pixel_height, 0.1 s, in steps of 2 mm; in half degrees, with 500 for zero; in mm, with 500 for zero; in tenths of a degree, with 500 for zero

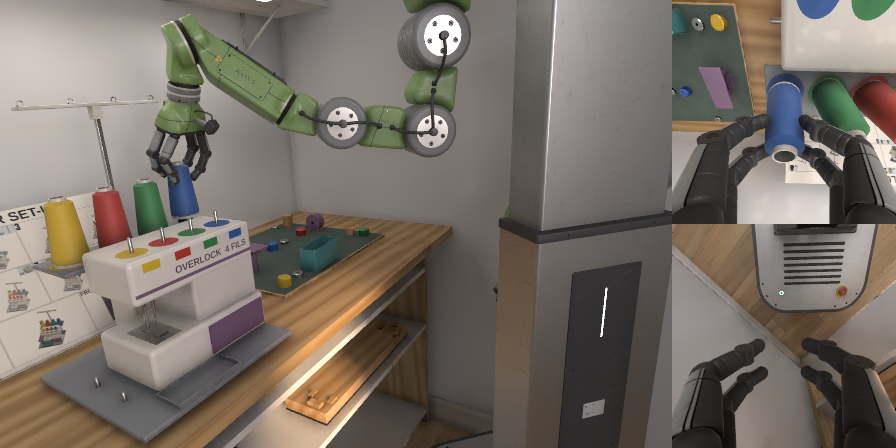R 466 586 1119, 0 100 0, -97 0 -22, 40, tips 18 -28 146, 18 28 147, -18 28 147, -18 -28 147. L -329 125 891, -28 94 18, -55 0 -84, 29, tips 19 23 145, 18 -23 145, -18 -19 145, -18 20 145. Base. Camera 1236, -2 27 96, 100 7 0

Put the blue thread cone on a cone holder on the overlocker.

R517304325500500500501i500500500m500500500r500500500 L180180547500500500485t499487495i501521491m501512496r501486495 B500500500
